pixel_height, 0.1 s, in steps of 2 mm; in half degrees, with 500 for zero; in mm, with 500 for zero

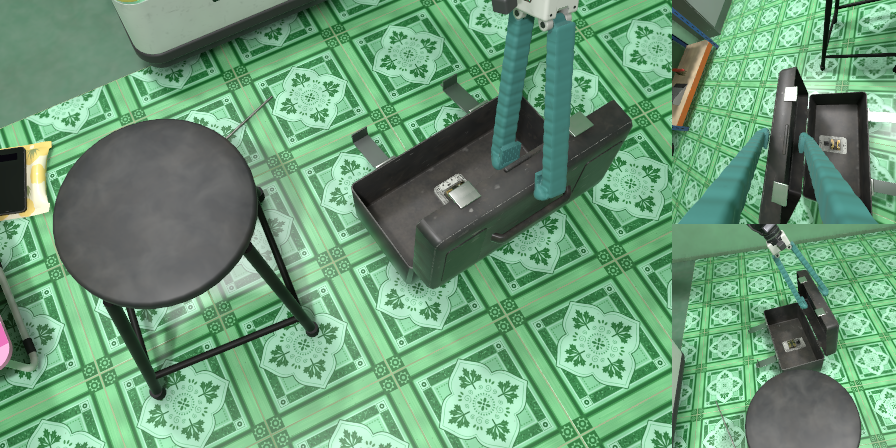R 263 996 509, 6 88 -47, -49 44 76, 78. Camera 1315, -4 92 39, 100 4 0

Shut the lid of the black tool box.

R512148163505501504499
